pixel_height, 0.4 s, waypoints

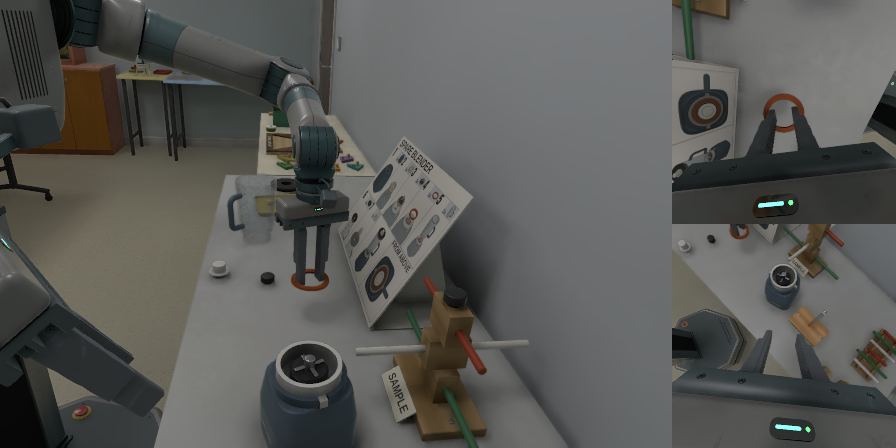R -156 277 277, 34 87 37, 73 0 -68, 44. L -24 454 744, 0 100 0, -89 0 -46, 30. Base. Camera 550, 3 42 91, 100 -6 0

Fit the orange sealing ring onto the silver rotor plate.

L309278138500500500502 B500500500
